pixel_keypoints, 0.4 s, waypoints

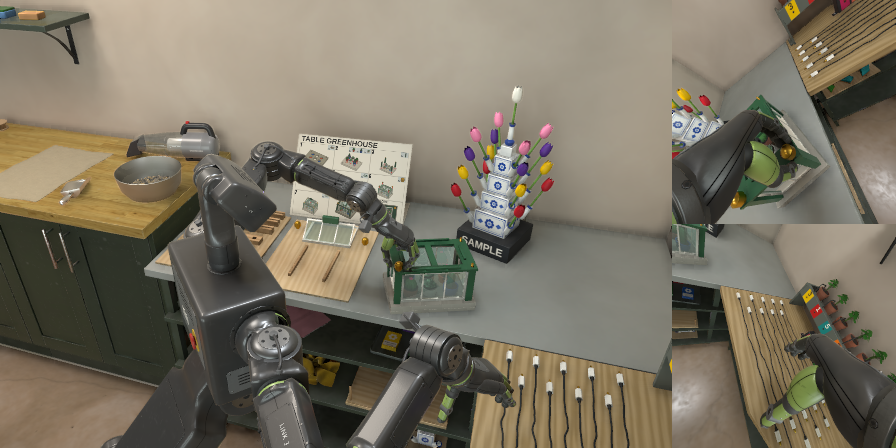R 242 326 1006, 1 85 53, 89 -24 38, 96, tips 15 -12 123, 21 106 124, 4 106 125, -13 107 122, -28 104 102. L 171 109 1523, 2 85 53, -99 -6 12, 30, tips 15 -24 124, 24 -69 126, 6 -69 126, -10 -40 66, -21 -39 59. Base. Camera 1065, -1 -85 -53

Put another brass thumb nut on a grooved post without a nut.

R640695499t500500500 L563475478551531480572533479t501500500i500499500m500500500r500500500l501500500 B501500501
